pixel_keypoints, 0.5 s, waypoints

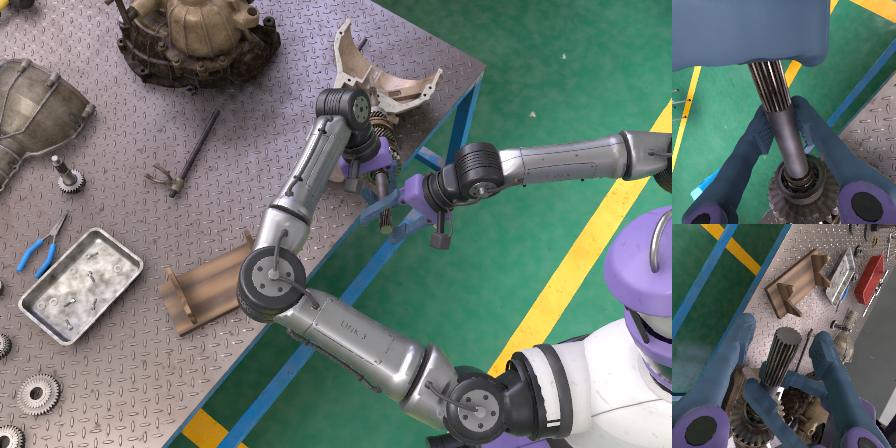R 81 2 1228, -67 40 62, -73 -48 -48, 55. L 88 -42 1277, 36 69 63, -93 28 23, 12. Camera 2168, -3 -45 -89

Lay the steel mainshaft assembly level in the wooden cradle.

R599456498551504487542497509 L526385493543463492554458494
